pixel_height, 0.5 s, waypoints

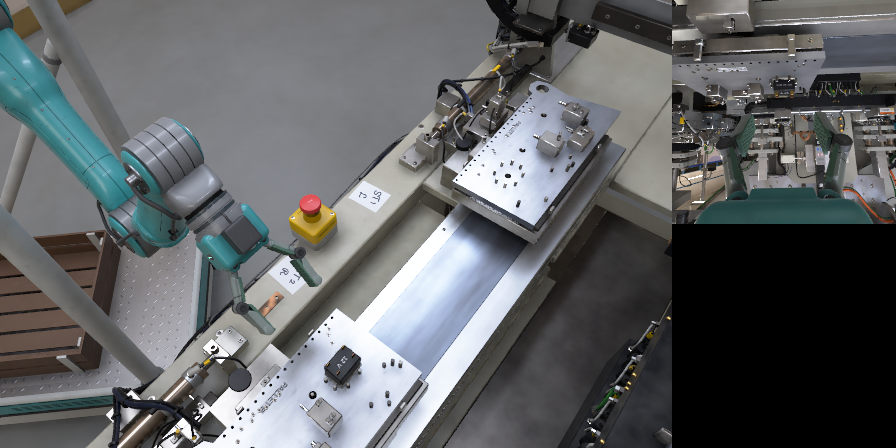R -95 589 301, 58 65 -50, 65 0 76, 74. Camera 834, -5 81 58, 100 6 0

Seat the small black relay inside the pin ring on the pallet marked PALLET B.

done
